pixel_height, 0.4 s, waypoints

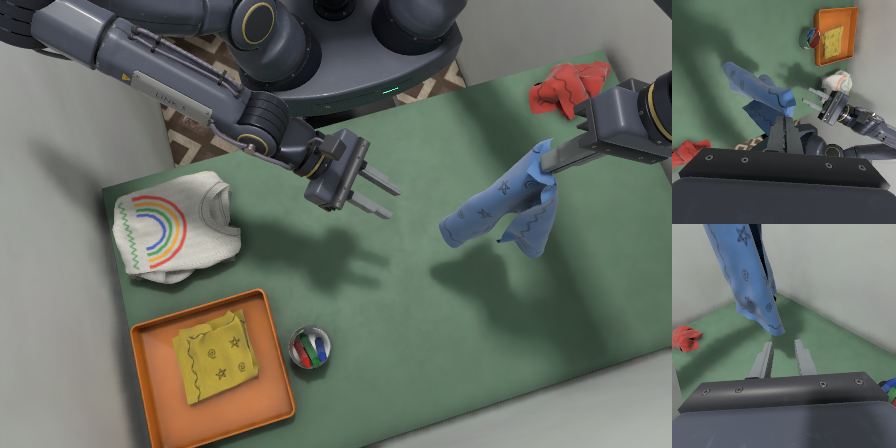R 76 723 224, 81 47 -34, -39 0 -92, 30. L 256 543 217, -43 90 -1, -90 -43 -1, 2. Base. Camera 984, 0 97 25, 100 0 0

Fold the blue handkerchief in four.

L550157431499513480501
